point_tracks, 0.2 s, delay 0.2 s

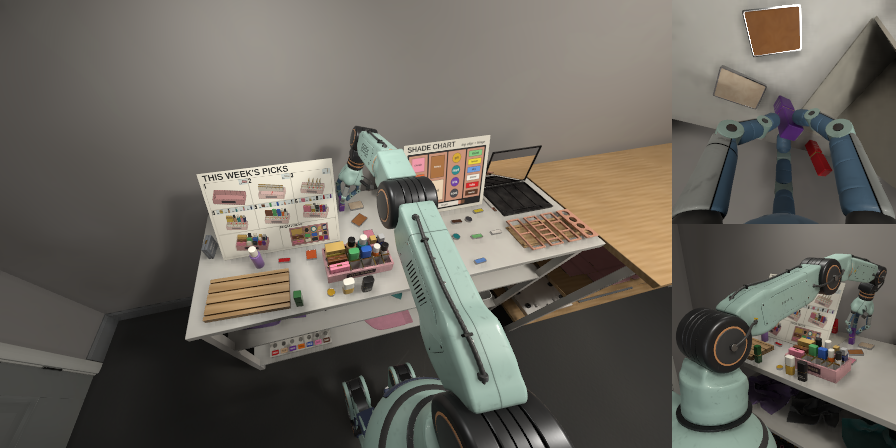R 33 -106 902, -22 67 71, -94 3 -33, 20, tips 0 -14 146, 18 10 148, -18 10 148. Base. Camera 693, 0 -64 -77
0: (351.4, 171.9, 0.817)
1: (347.9, 196.7, 0.909)
2: (338.6, 196.6, 0.896)
3: (0.000, -0.014, 0.146)
4: (0.018, 0.010, 0.148)
5: (-0.018, 0.010, 0.148)
base: (0.000, 0.000, 0.000)

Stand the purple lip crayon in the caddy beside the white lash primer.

0: (352.4, 162.5, 0.775)
1: (348.8, 189.4, 0.867)
2: (339.9, 188.5, 0.859)
4: (0.015, 0.009, 0.148)
5: (-0.015, 0.009, 0.147)
